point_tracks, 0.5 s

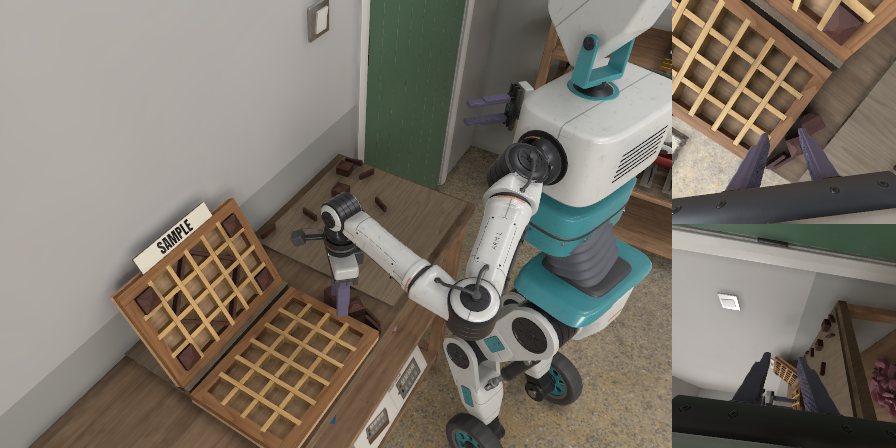R 370 -305 1610, -97 16 -18, 0 73 68, 45. L 8 167 1279, -1 73 68, -19 -67 72, 49. Base. Camera 1070, 0 -73 -68
0: (509.6, 106.2, 1.631)
1: (471.4, 101.6, 1.588)
2: (467.7, 121.9, 1.632)
10: (339.3, 261.5, 1.197)
11: (335.5, 287.6, 1.303)
12: (341.8, 311.6, 1.254)
base: (0.000, 0.000, 0.000)

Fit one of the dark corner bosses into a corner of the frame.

0: (509.6, 106.3, 1.631)
1: (471.4, 101.7, 1.588)
2: (467.6, 121.9, 1.632)
10: (353.9, 257.6, 1.231)
11: (346.9, 283.8, 1.336)
12: (359.4, 305.7, 1.290)
